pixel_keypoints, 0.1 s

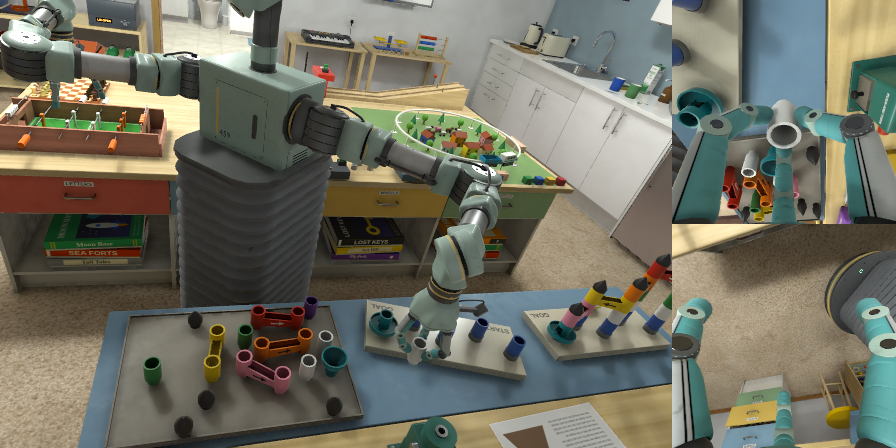R -790 -384 1279, -17 81 55, 85 41 -33, 142, tips 0 -82 147, 71 41 147, -71 41 147. L 166 248 862, -18 82 55, 56 54 -62, 25, tips 0 20 145, 18 -10 145, -18 -11 145. Base. Camera 777, 17 -82 -55

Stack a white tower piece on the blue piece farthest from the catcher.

R229245500 L634610536620679539609663528t500481491i476514485m524513485 B500500500
